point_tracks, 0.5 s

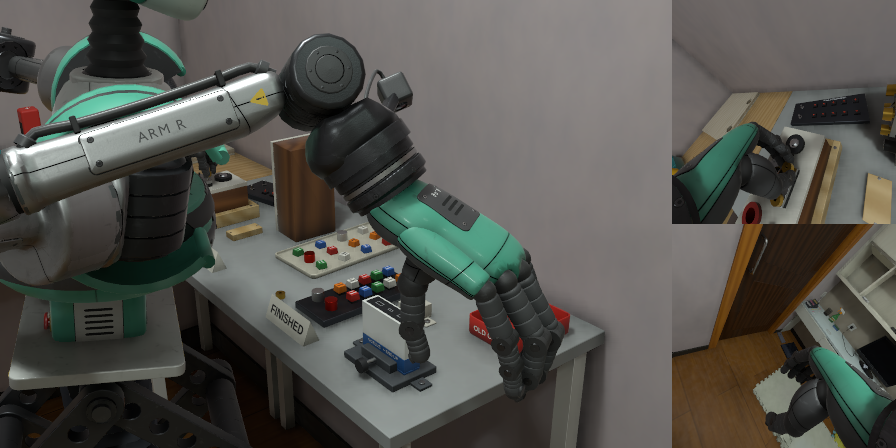R 97 95 548, 4 93 37, 92 12 -39, 60, tips 15 9 124, 21 84 125, 4 84 125, -12 85 122, -27 87 109. L -281 -119 1660, 12 91 39, -11 40 -91, 9, tips 15 -34 124, 24 -56 125, 6 -60 125, -10 -43 56, -22 -42 51. Base. Camera 645, -3 -92 -39
0: (473.6, 198.7, 0.503)
1: (416.0, 344.8, 0.564)
2: (525.0, 365.0, 0.533)
3: (0.015, 0.009, 0.124)
4: (0.021, 0.084, 0.125)
5: (0.004, 0.084, 0.125)
6: (-0.012, 0.085, 0.122)
7: (-0.027, 0.087, 0.109)
10: (195.7, 115.6, 1.613)
11: (204.7, 171.0, 1.647)
12: (208.1, 166.5, 1.673)
13: (0.015, -0.034, 0.124)
14: (0.024, -0.056, 0.125)
15: (0.006, -0.060, 0.125)
16: (-0.010, -0.043, 0.056)
17: (-0.022, -0.042, 0.051)
base: (0.000, 0.000, 0.000)

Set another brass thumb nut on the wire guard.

0: (473.6, 198.6, 0.504)
1: (415.7, 344.6, 0.564)
2: (525.3, 365.0, 0.533)
4: (0.021, 0.085, 0.126)
5: (0.004, 0.085, 0.125)
10: (195.7, 118.8, 1.614)
11: (205.2, 173.4, 1.652)
12: (207.6, 170.3, 1.670)
13: (0.016, -0.047, 0.120)
14: (0.022, -0.050, 0.123)
15: (0.006, -0.053, 0.122)
16: (-0.010, -0.043, 0.055)
